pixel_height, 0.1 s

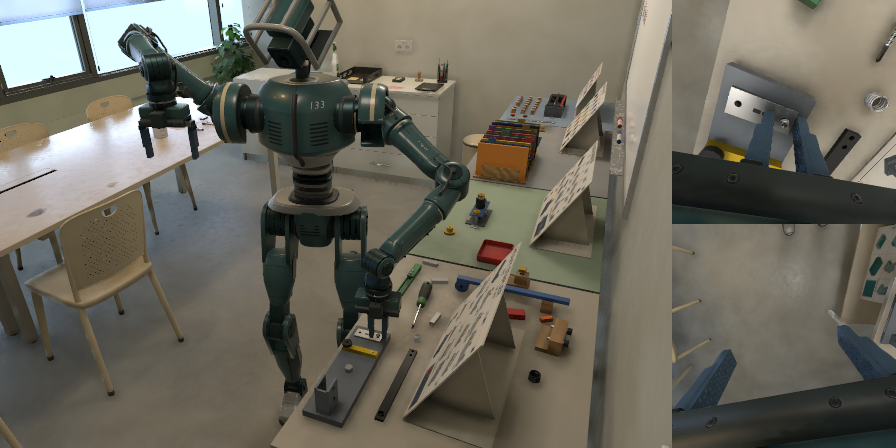R -422 440 1252, 0 100 0, 98 0 -18, 110. L 78 885 1085, 0 100 0, 97 0 -25, 22. Base. Camera 925, -2 46 89, 100 3 0

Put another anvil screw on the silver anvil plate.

L379328051500498500508 B500500500
